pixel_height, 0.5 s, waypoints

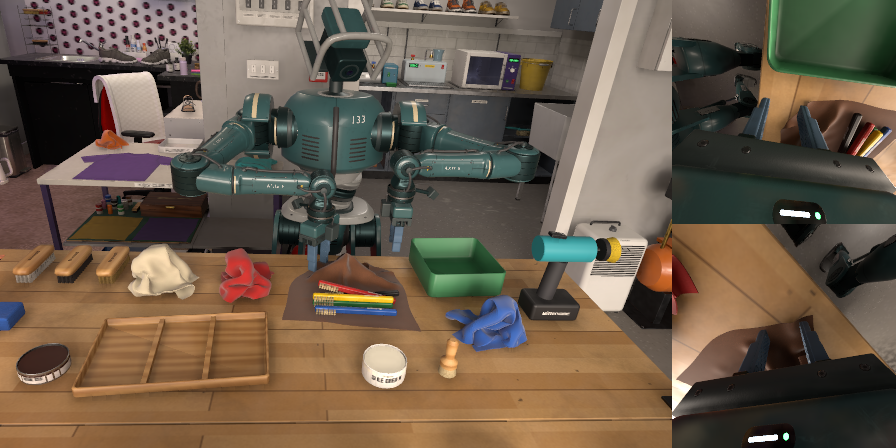R -12 586 1015, -1 100 0, 52 1 85, 43. L 181 538 1051, 0 100 1, 3 1 -100, 40. Base. Camera 604, 2 43 90, 100 -6 0

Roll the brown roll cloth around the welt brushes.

L389244064500445499497 B500500500
